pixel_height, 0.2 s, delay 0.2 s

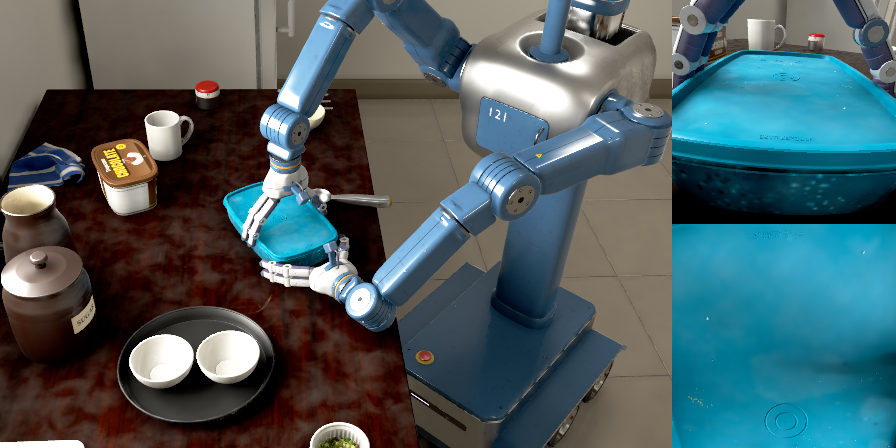R -69 975 1256, 0 100 0, -83 1 -55, 126, tips 0 -87 138, 12 86 139, -12 87 139. L -33 998 1201, -54 16 82, 84 -1 55, 126, tips 0 89 137, 12 -88 138, -12 -88 138. Camera 1020, 2 61 79, 100 -3 0

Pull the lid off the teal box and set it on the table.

R286225046500500500500t500525510i500482507m500480509 L301251022500500500500t500500500i500500501m500500501
